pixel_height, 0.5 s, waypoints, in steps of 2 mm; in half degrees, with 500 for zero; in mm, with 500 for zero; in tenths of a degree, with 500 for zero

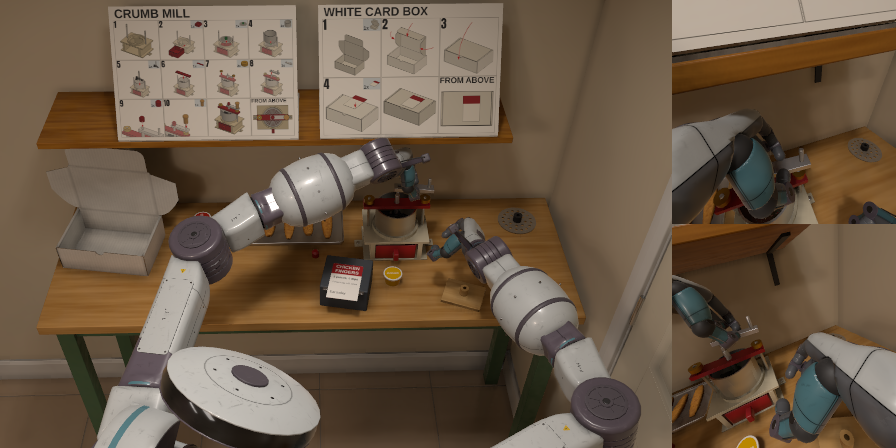R 264 1338 1330, -59 71 38, 55 1 84, 22, tips 24 29 134, 25 88 135, 9 55 93. L 210 1262 1451, 40 91 4, 3 3 -100, 7, tips 24 -38 133, 27 -75 136, 9 -56 79. Base. Camera 2303, 0 69 72, 100 -1 0

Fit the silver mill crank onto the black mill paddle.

R437242483500500500501t500500500i500500500m500499499 L414187521501499500493t501489496i502511495m500500500 B500500500
